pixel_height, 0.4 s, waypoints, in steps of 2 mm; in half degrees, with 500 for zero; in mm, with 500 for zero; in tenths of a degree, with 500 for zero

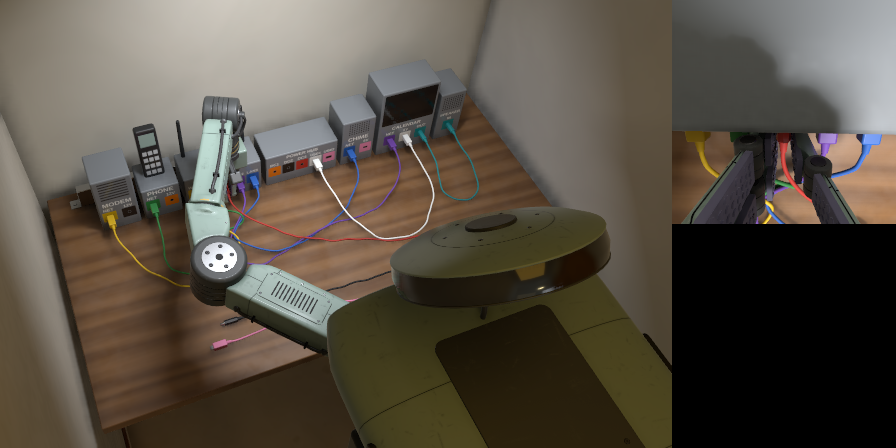R -174 1266 1060, -2 100 4, 92 0 40, 10. Base. Camera 2123, 4 79 61, 100 -6 0

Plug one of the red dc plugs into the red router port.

R226189428500500500515 B500500500
